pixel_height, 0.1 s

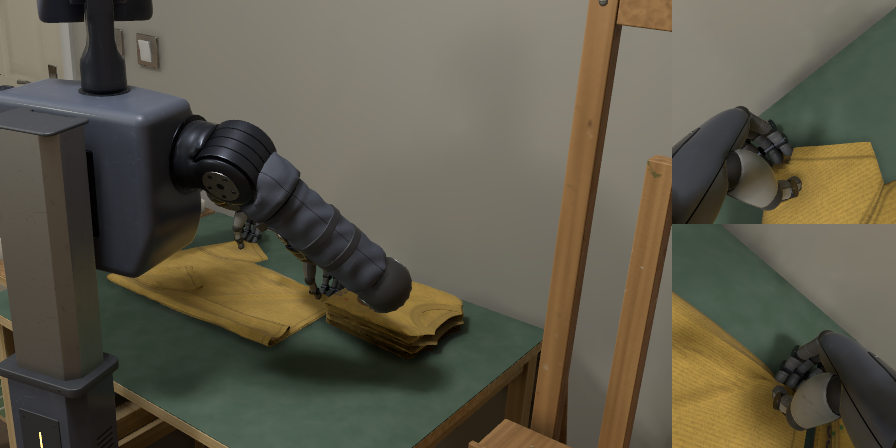R -10 845 1657, 0 100 0, 64 0 77, 4, tips 17 43 119, 20 60 123, 4 63 123, -12 64 122, -28 66 109. L -193 842 1928, 0 100 0, -64 1 -77, 23, tips 14 -27 125, 21 -66 125, 4 -65 125, -12 -64 122, -28 -69 110. Base. Camera 858, 1 38 93, 100 -3 0

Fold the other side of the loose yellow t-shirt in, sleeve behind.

R318296009499500500497t501504498i500494499m500496500r500496500l500496500 L245243011500500500490t501494499i500505500m500505500r500505500l500506500
